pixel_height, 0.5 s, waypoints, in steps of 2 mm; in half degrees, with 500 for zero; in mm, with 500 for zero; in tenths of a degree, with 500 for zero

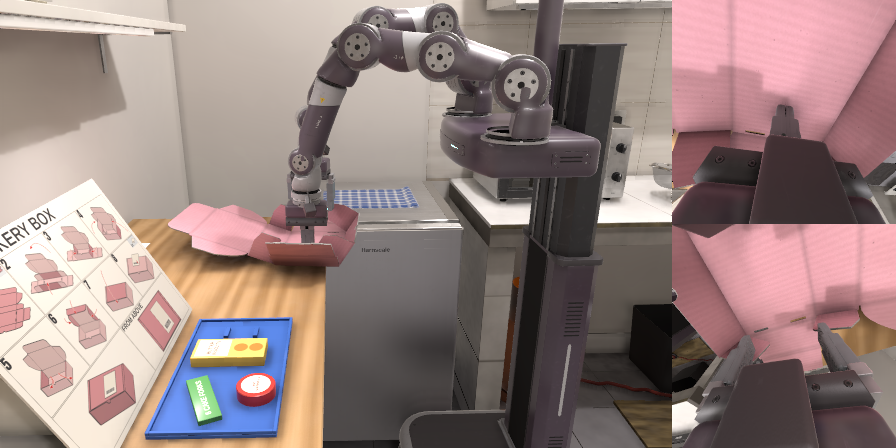R -69 394 1326, 1 100 -1, -98 1 21, 92. L -73 463 1164, 0 100 0, 100 0 -5, 0. Base. Camera 1378, 0 32 95, 100 1 0

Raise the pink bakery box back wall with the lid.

R316203492497486478499 L308254453500500500505 B500500500
